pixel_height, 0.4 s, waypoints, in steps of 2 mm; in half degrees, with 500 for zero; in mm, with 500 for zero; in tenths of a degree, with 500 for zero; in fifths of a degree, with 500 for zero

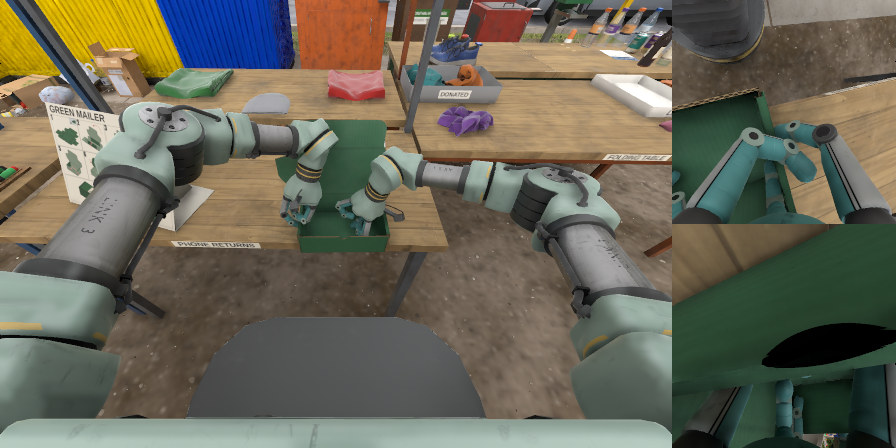R 54 559 465, -30 95 11, -75 -16 -64, 10, tips 0 1 146, 16 10 108, -17 9 108. L -112 509 422, -30 92 -24, -89 -36 -29, 52, tips 0 -6 135, -17 10 96, -53 -55 147. Base. Head 0 50. Camera 1376, 0 77 64, 100 0 0

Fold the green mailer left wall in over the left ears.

R353226402500500499513t500478509i500500500m500500500 L296225432516477505507t500491493i500500500m492509501 B500500500
